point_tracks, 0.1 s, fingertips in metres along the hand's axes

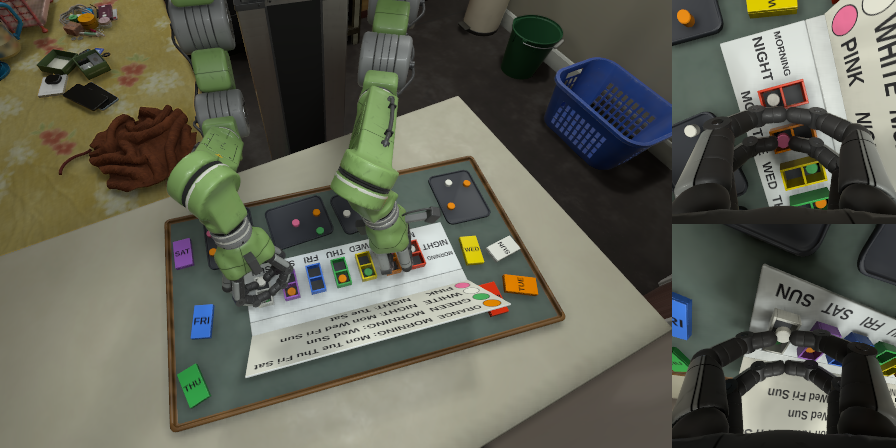R -128 124 651, 20 70 68, 80 -52 29, 11, tips 18 -14 131, 18 13 130, -18 6 130, -18 -6 130. L 125 55 692, 34 46 82, -3 87 -49, 0, tips 18 9 130, 18 -4 130, -18 -14 130, -18 13 130. Base. Camera 666, 0 -49 -87
0: (241.3, 247.4, 0.569)
1: (259.0, 294.4, 0.647)
2: (273.4, 284.7, 0.656)
3 thumb: (0.018, -0.014, 0.131)
4 index: (0.018, 0.013, 0.130)
5 middle: (-0.018, 0.006, 0.130)
6 ring: (-0.018, -0.006, 0.130)
10: (384.6, 222.5, 0.594)
11: (398.6, 255.4, 0.687)
12: (398.0, 246.2, 0.697)
13 thumb: (0.018, 0.009, 0.130)
14 index: (0.018, -0.004, 0.130)
15 middle: (-0.018, -0.014, 0.130)
16 ring: (-0.018, 0.013, 0.130)
base: (0.000, 0.000, 0.000)

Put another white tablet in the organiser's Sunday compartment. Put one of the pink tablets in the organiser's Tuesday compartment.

0: (241.8, 247.9, 0.571)
1: (259.1, 294.9, 0.649)
2: (274.2, 284.8, 0.658)
3 thumb: (0.018, -0.015, 0.131)
4 index: (0.018, 0.014, 0.130)
5 middle: (-0.018, 0.007, 0.130)
6 ring: (-0.018, -0.007, 0.130)
10: (383.5, 222.6, 0.596)
11: (397.9, 259.2, 0.685)
12: (396.9, 242.7, 0.702)
13 thumb: (0.018, 0.019, 0.131)
14 index: (0.018, -0.018, 0.131)
15 middle: (-0.018, -0.018, 0.130)
16 ring: (-0.018, 0.019, 0.130)
